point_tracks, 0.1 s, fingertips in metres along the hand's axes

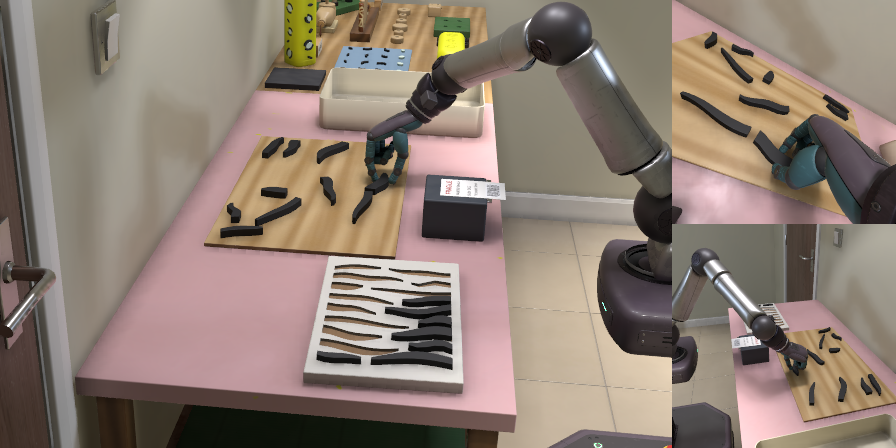R 93 -93 1961, -6 96 26, -98 -11 19, 8, tips 15 30 125, 15 63 126, 6 43 74, -10 40 66, -21 39 59. Base. Camera 774, 2 -91 -42
0: (387.2, 114.5, 1.930)
1: (389.9, 176.2, 1.959)
2: (375.7, 174.7, 1.964)
3 thumb: (0.015, 0.030, 0.125)
4 index: (0.015, 0.063, 0.126)
5 middle: (0.006, 0.043, 0.074)
6 ring: (-0.010, 0.040, 0.066)
7 little: (-0.021, 0.039, 0.059)
base: (0.000, 0.000, 0.000)

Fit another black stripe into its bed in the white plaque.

0: (387.2, 114.8, 1.930)
1: (387.9, 176.2, 1.960)
2: (377.8, 175.2, 1.963)
3 thumb: (0.015, 0.038, 0.122)
4 index: (0.016, 0.055, 0.123)
5 middle: (0.006, 0.043, 0.071)
6 ring: (-0.010, 0.040, 0.063)
7 little: (-0.021, 0.039, 0.057)
